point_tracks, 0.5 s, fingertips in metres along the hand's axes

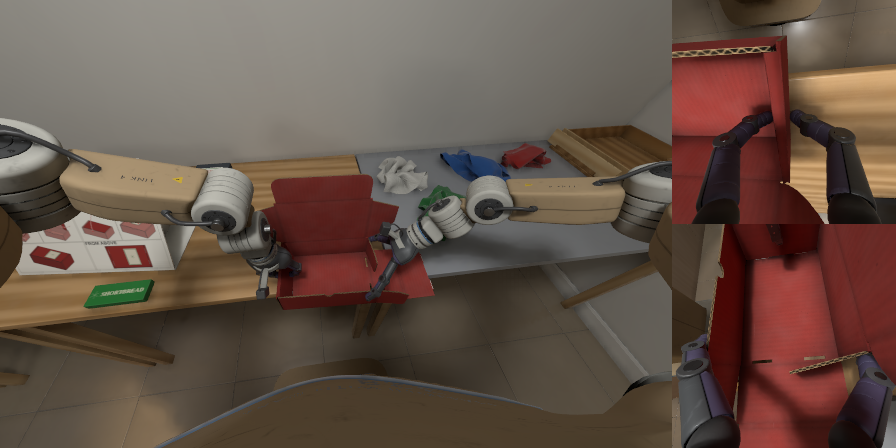R 76 110 579, -68 53 51, 1 -69 73, 126, tips 0 -85 138, 0 85 139. L -135 129 578, 7 49 87, -100 9 3, 18, tips 0 15 146, 0 -20 147. Base. Head -7 51. Camera 1373, 0 -63 -78
0: (403.1, 243.2, 0.518)
1: (366.9, 291.1, 0.526)
2: (362.3, 244.0, 0.632)
3 thumb: (0.000, -0.085, 0.138)
4 index: (0.000, 0.085, 0.139)
10: (267.1, 256.3, 0.474)
11: (275.2, 273.7, 0.578)
12: (289.8, 272.5, 0.577)
13 thumb: (0.000, 0.015, 0.146)
14 index: (0.000, -0.020, 0.147)
base: (0.000, 0.000, 0.000)
head: (-0.123, 0.884)

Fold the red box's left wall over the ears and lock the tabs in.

0: (403.0, 243.7, 0.519)
1: (366.9, 291.5, 0.527)
2: (362.3, 244.4, 0.633)
3 thumb: (0.000, -0.087, 0.138)
4 index: (0.000, 0.086, 0.139)
10: (264.4, 256.7, 0.475)
11: (278.1, 273.8, 0.579)
12: (285.7, 273.1, 0.578)
13 thumb: (0.000, 0.003, 0.142)
14 index: (0.000, -0.002, 0.141)
